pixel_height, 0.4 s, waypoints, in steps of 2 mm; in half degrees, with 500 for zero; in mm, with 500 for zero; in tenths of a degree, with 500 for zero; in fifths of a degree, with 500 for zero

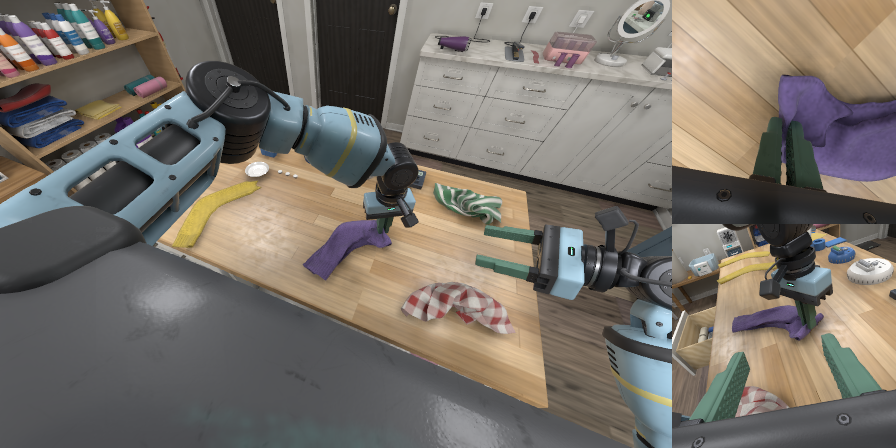R 280 368 237, -80 34 50, 54 2 84, 68. L 127 509 384, 3 100 1, -99 3 -12, 6. Base. Head 22 52. Camera 1385, 0 79 62, 100 0 0

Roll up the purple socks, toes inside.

R487245508 L380222449502498489501 B500500500
